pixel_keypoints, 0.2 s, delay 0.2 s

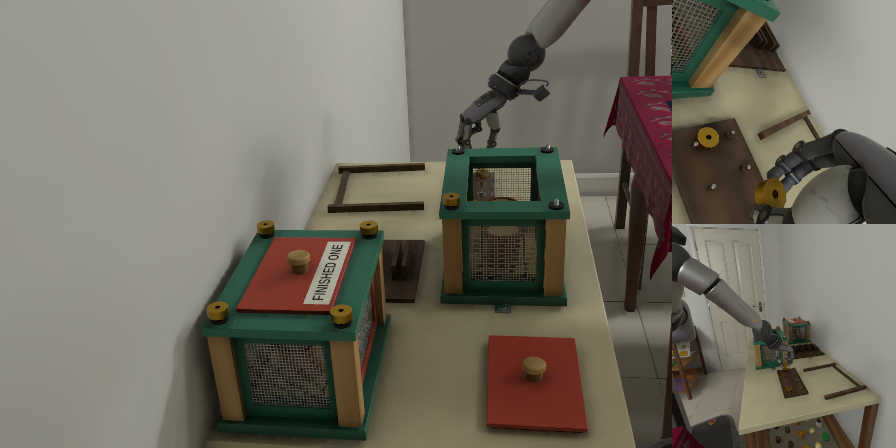R 279 -143 1517, 9 89 44, -98 15 -11, 19, tips 13 22 104, 20 55 105, 5 54 105, -8 36 47. Base. Camera 661, -9 -89 -44

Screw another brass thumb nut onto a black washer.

R650244439656338442644342441t500510497i499496499m500494498r500500500 B500500500
